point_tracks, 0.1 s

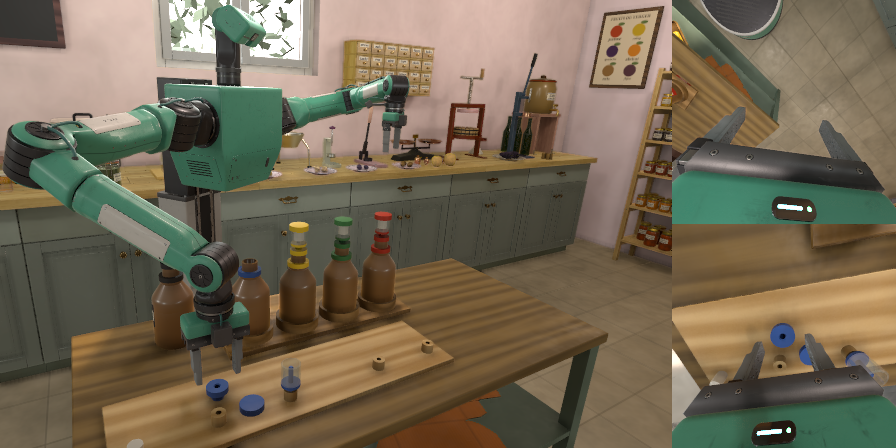R -218 271 810, -4 95 30, 85 -12 51, 60. L 197 -275 1571, -4 95 30, 41 -25 87, 110. Base. Camera 578, 4 -95 -30
0: (214.1, 312.0, 0.774)
1: (194.7, 376.7, 0.790)
2: (237.8, 363.8, 0.831)
10: (393.0, 111.4, 1.535)
11: (395.5, 144.2, 1.627)
12: (384.5, 147.9, 1.514)
base: (0.000, 0.000, 0.000)

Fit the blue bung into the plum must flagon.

0: (213.8, 315.5, 0.776)
1: (194.5, 380.0, 0.792)
2: (237.5, 367.0, 0.833)
10: (392.9, 111.4, 1.535)
11: (395.5, 144.2, 1.627)
12: (384.4, 147.9, 1.514)
